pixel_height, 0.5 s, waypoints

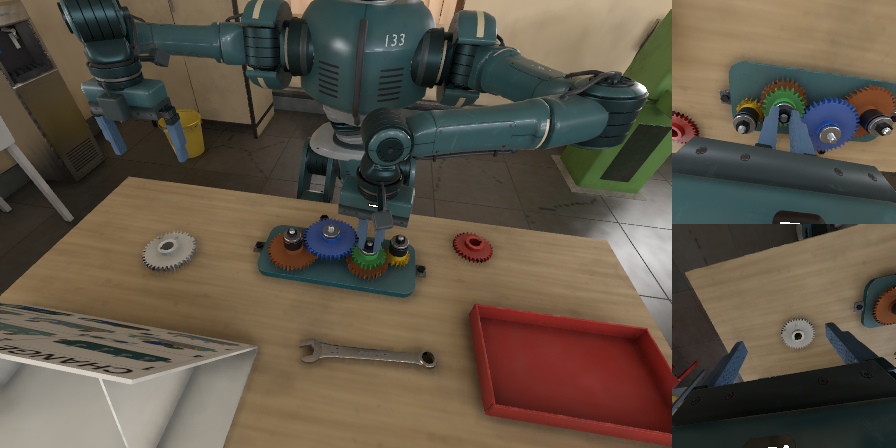R -325 320 514, 0 100 0, 99 0 -15, 110. L 73 426 396, 0 100 0, -96 0 26, 16. Base. Camera 502, 2 69 72, 100 -3 0

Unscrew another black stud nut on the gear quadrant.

R150149182 L369241078500372498493 B500500500
